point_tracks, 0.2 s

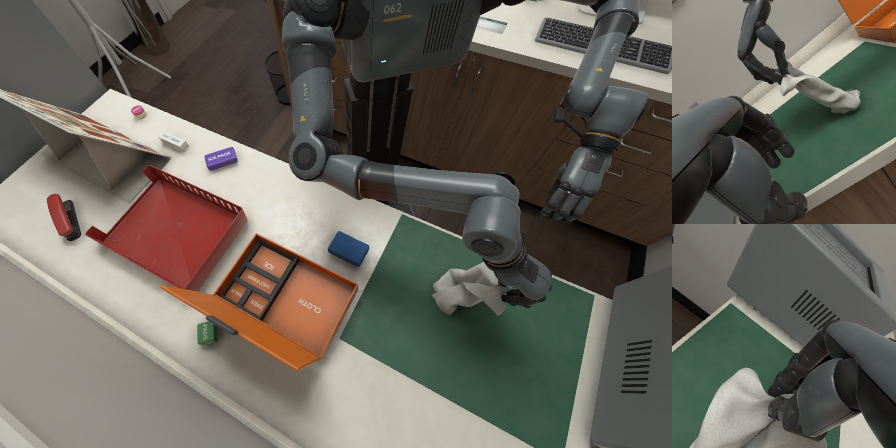R 345 121 636, 6 45 89, 89 39 -25, 0, tips 17 38 122, 24 53 125, 6 55 125, -13 47 121. L 486 -43 725, -7 64 77, 45 -67 60, 36, tips 17 -21 123, 26 -73 125, 6 -73 125, -15 -73 121. Base. Camera 800, -5 -45 -89
0: (539.5, 263.8, 0.529)
1: (503.2, 281.7, 0.638)
2: (513.5, 286.1, 0.633)
3: (0.017, 0.038, 0.122)
4: (0.024, 0.053, 0.125)
5: (0.006, 0.055, 0.125)
6: (-0.013, 0.047, 0.121)
10: (584.7, 162.7, 0.633)
11: (550.0, 196.5, 0.742)
12: (548.8, 212.2, 0.708)
13: (0.017, -0.021, 0.123)
14: (0.026, -0.073, 0.125)
15: (0.006, -0.073, 0.125)
16: (-0.015, -0.073, 0.121)
base: (0.000, 0.000, 0.000)

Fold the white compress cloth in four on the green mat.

0: (544.6, 271.5, 0.550)
1: (509.1, 287.8, 0.659)
2: (519.1, 292.1, 0.654)
3: (0.022, 0.071, 0.106)
4: (0.022, 0.028, 0.113)
5: (0.006, 0.042, 0.118)
6: (-0.013, 0.048, 0.121)
10: (584.8, 162.6, 0.633)
11: (550.1, 196.5, 0.742)
12: (548.8, 212.1, 0.708)
